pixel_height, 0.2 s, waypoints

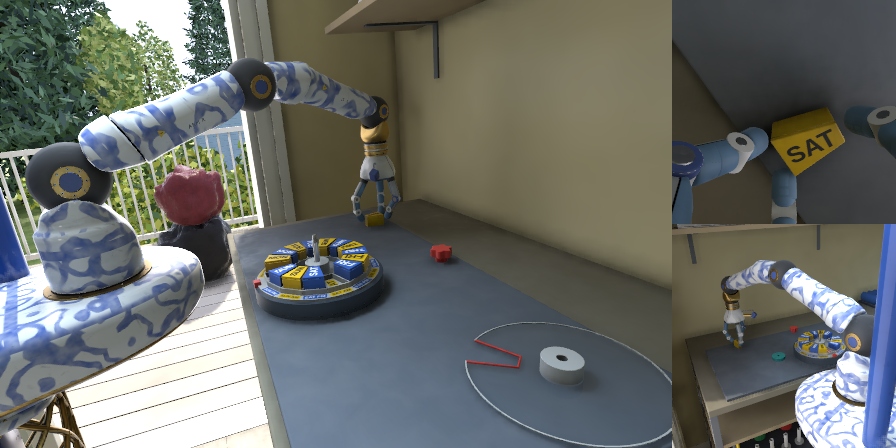R 88 276 983, 0 100 0, -76 0 65, 47, tips 0 -21 147, 46 26 147, -18 10 147. Base. Camera 318, -3 29 96, 100 10 0

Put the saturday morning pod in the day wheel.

R379212041500500500499i500500500m499500500 B500500500
